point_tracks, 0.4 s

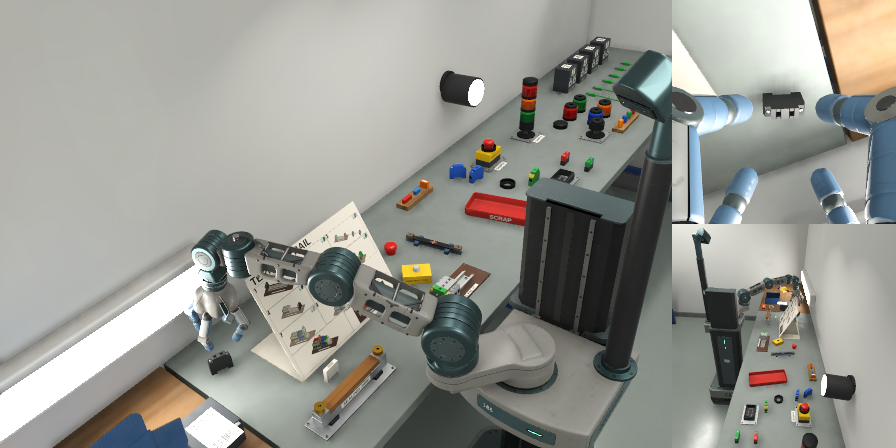R -290 262 1558, -6 78 62, -96 -23 19, 76, tips 0 -47 157, 48 0 157, 0 48 157, -47 0 157. Base. Camera 2015, -9 -82 -56
0: (214.5, 294.7, 1.484)
1: (235.3, 334.5, 1.549)
2: (199.4, 324.4, 1.568)
3: (0.000, -0.047, 0.157)
4: (0.048, 0.000, 0.157)
5: (0.000, 0.048, 0.157)
6: (-0.047, 0.000, 0.157)
base: (0.000, 0.000, 0.000)

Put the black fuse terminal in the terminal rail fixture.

0: (214.9, 307.4, 1.522)
1: (233.2, 344.8, 1.589)
2: (202.4, 336.4, 1.604)
3: (0.000, -0.039, 0.157)
4: (0.040, 0.000, 0.157)
5: (0.000, 0.040, 0.157)
6: (-0.040, 0.000, 0.157)
